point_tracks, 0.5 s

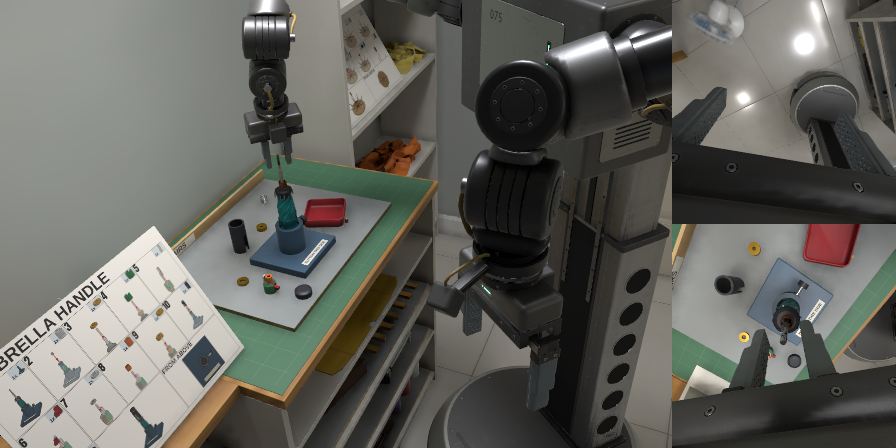R -123 -138 1365, 3 70 71, 95 -25 20, 32. L 179 144 688, 10 82 56, -37 -49 79, 110. Base. Camera 902, -10 -82 -56
0: (271.4, 112.2, 1.279)
1: (265.3, 161.3, 1.359)
2: (289.0, 155.7, 1.370)
10: (507.5, 269.9, 0.621)
11: (469.0, 320.3, 0.739)
12: (539.4, 399.9, 0.637)
base: (0.000, 0.000, 0.000)

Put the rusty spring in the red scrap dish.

0: (275.7, 136.2, 1.310)
1: (269.4, 182.9, 1.390)
2: (292.6, 177.3, 1.400)
10: (508.4, 269.7, 0.620)
11: (469.7, 320.1, 0.739)
12: (540.2, 399.8, 0.636)
